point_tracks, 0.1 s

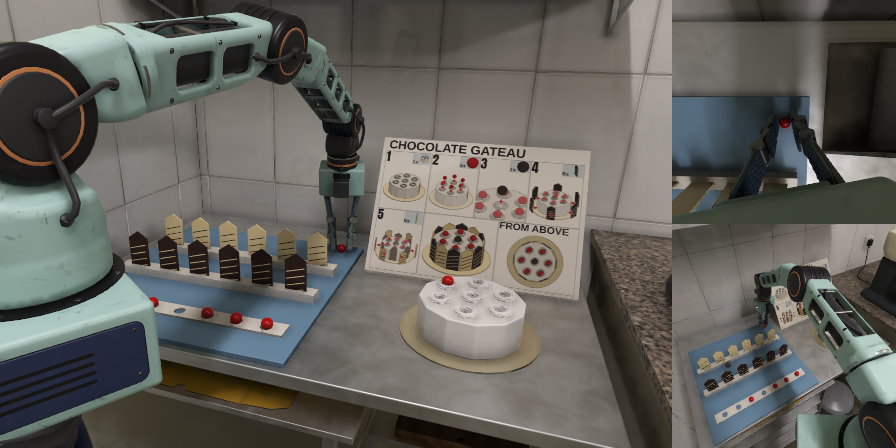R 13 36 1136, 0 89 47, 100 2 -4, 23. Base. Camera 1251, 2 -94 -33
0: (340.9, 190.8, 1.080)
1: (331.2, 238.8, 1.137)
2: (349.9, 239.3, 1.135)
base: (0.000, 0.000, 0.000)

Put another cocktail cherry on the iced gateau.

0: (341.0, 190.7, 1.080)
1: (332.3, 238.7, 1.137)
2: (348.9, 239.1, 1.135)
